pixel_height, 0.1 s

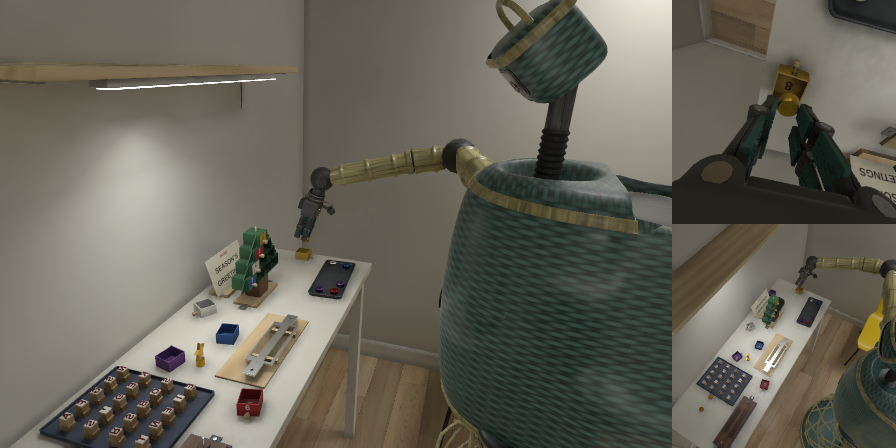R -104 621 1593, -30 95 9, -29 0 -96, 25. Base. Camera 722, 1 34 94, 100 -3 0

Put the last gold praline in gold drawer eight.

R301234092500500500498 B500500500
